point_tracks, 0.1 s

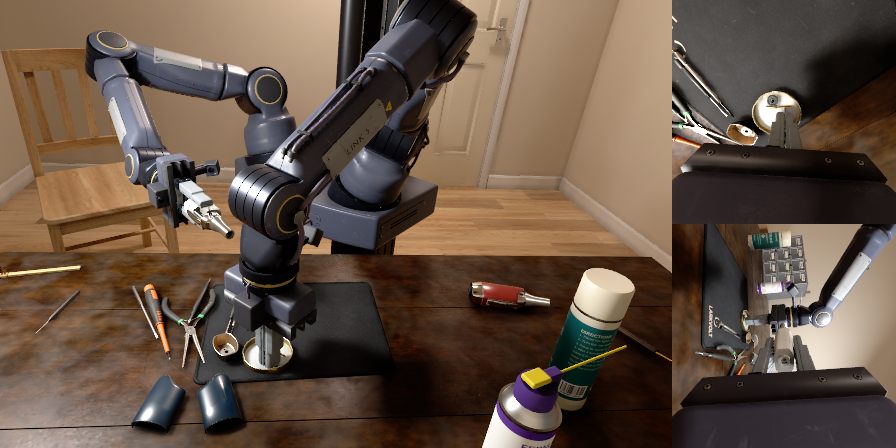R -202 -18 701, 64 39 -66, 6 -88 -47, 26. L -87 172 599, -7 88 47, 80 33 -50, 1. Camera 454, 6 -88 -47
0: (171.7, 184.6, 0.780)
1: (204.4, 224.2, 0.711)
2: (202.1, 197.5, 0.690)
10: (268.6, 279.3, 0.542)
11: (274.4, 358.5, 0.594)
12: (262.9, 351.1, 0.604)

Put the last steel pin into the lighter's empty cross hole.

0: (171.6, 184.6, 0.780)
1: (203.7, 217.0, 0.705)
2: (202.7, 205.1, 0.696)
10: (267.0, 277.1, 0.540)
11: (273.5, 357.2, 0.590)
12: (260.8, 349.1, 0.601)
